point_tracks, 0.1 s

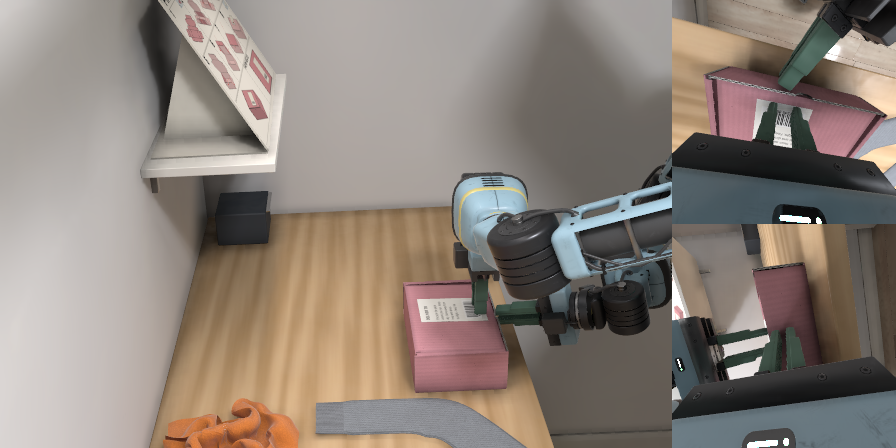R 294 158 1650, -89 10 45, 30 85 42, 8. L 248 137 1635, 4 90 44, 1 44 -90, 20. Base. Camera 1716, -5 -90 -44
0: (571.6, 309.6, 1.596)
1: (501.1, 306.8, 1.644)
2: (504.7, 320.0, 1.655)
10: (480.3, 240.3, 1.583)
11: (479.9, 307.8, 1.617)
12: (476.5, 296.0, 1.653)
base: (0.000, 0.000, 0.000)

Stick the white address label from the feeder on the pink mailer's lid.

0: (571.0, 309.5, 1.596)
1: (500.4, 306.4, 1.644)
2: (504.2, 320.0, 1.656)
10: (471.9, 233.8, 1.577)
11: (473.7, 305.9, 1.599)
12: (468.1, 285.9, 1.660)
